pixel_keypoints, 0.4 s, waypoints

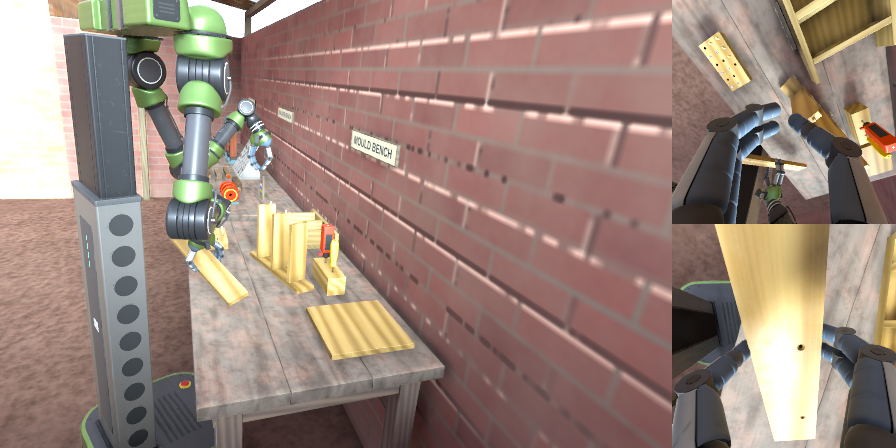R -456 136 1496, -7 74 67, 73 -42 54, 68, tips 0 -42 144, 12 44 147, -12 44 146. L -319 -242 1792, -8 95 31, 97 15 -20, 8, tips 0 14 146, 12 -12 146, -12 -12 147. Base. Camera 745, 8 -95 -31

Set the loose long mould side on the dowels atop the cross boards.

R367513490364552504376528500t500536490i500469494m500468494 L425370500428413499420412501t500500500i500500500m500501500 B500500500
